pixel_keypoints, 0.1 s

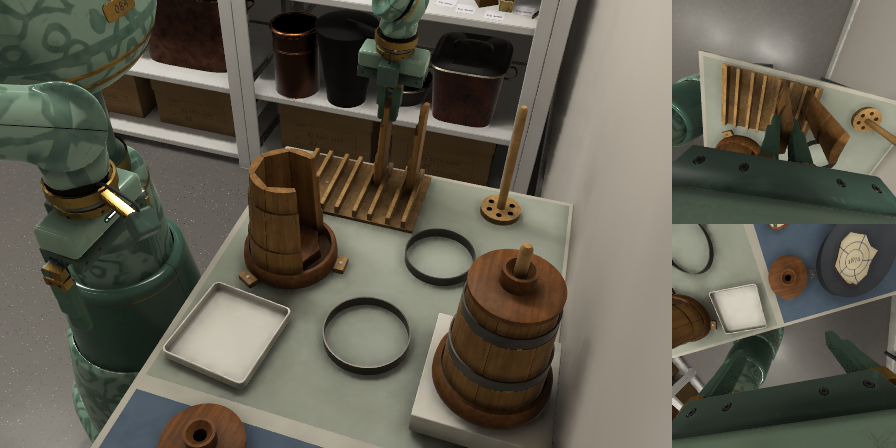R -247 63 724, 0 72 69, -38 64 -67, 110. L 92 -198 1137, -4 71 70, 95 24 -20, 11. Base. Camera 796, 0 -72 -69

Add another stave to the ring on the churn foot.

R252462500 L557225482556321484544318482 B500500500
